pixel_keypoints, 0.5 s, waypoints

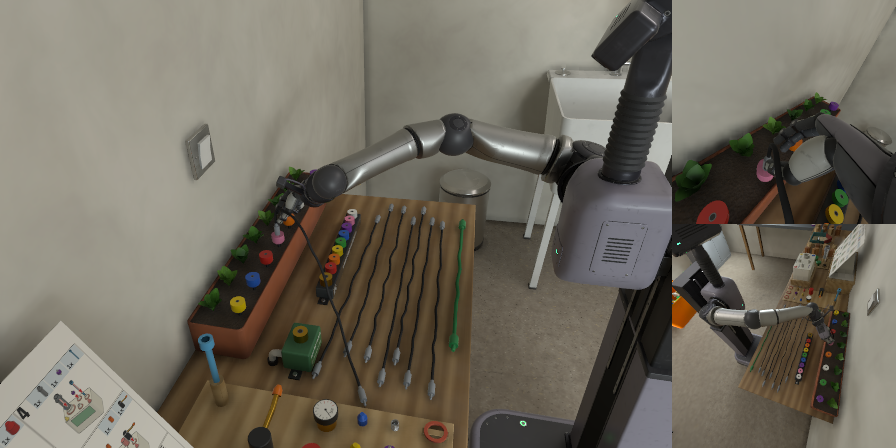R -129 -19 1192, -56 72 42, -8 -55 83, 22, tips 13 22 104, 20 57 105, 5 56 105, -9 34 55. Base. Camera 808, -5 -83 -56

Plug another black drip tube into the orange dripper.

R519346494492414489488404483t500499500i499499500m500500500r500500500 B500500500
